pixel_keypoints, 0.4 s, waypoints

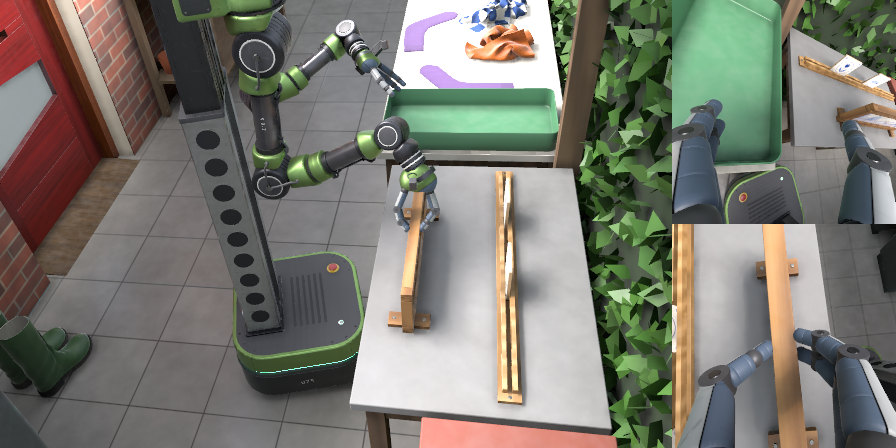R 196 3 1572, -4 98 21, -98 -8 18, 20, tips 0 -18 145, 12 19 146, -12 18 146. L 182 -416 1951, 72 69 5, -27 35 -90, 126, tips 0 75 145, 12 -74 147, -12 -74 147. Base. Camera 1220, -11 -73 -67

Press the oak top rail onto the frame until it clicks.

R581434504582506505572505504t500538476i500467482m500468483 L530256500553303500562292500 B500500500
